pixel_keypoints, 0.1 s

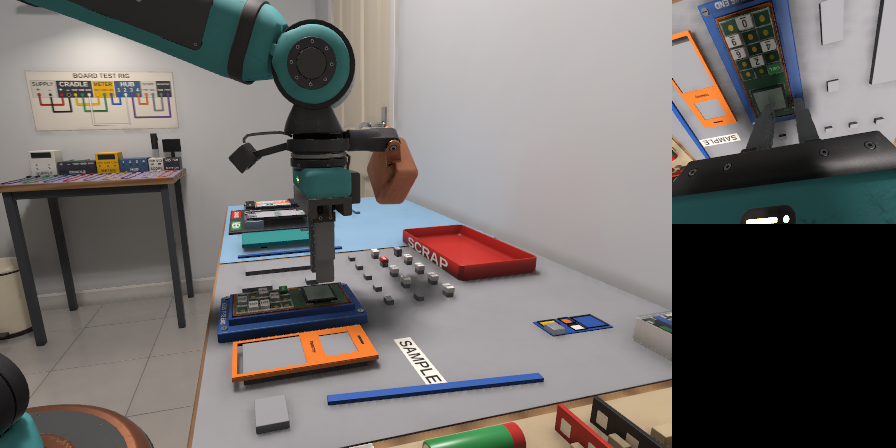R -17 52 474, 2 97 24, -23 -23 95, 26. Camera 211, -2 -97 -24

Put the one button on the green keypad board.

R527412550534563550522545546
